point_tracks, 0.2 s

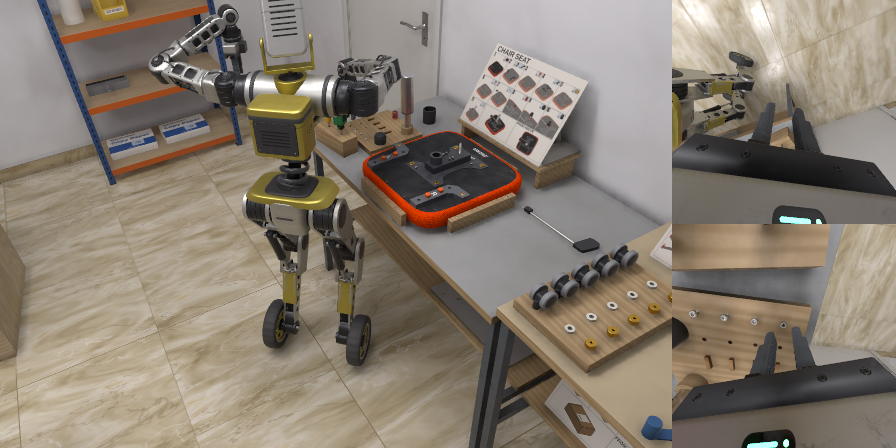R 59 -446 2250, 7 78 62, -74 -37 56, 23. L -361 -564 2030, 7 78 62, 13 -63 77, 26. Base. Camera 1127, -7 -78 -62
0: (347.6, 87.4, 2.176)
1: (353.3, 116.1, 2.238)
2: (345.4, 113.3, 2.262)
10: (231.8, 39.1, 1.955)
11: (239.4, 68.6, 2.047)
12: (236.2, 73.7, 2.012)
base: (0.000, 0.000, 0.000)

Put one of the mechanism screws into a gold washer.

0: (348.1, 87.4, 2.176)
1: (353.7, 116.0, 2.239)
2: (345.9, 113.2, 2.263)
10: (231.8, 39.1, 1.955)
11: (239.5, 68.6, 2.047)
12: (236.2, 73.7, 2.012)
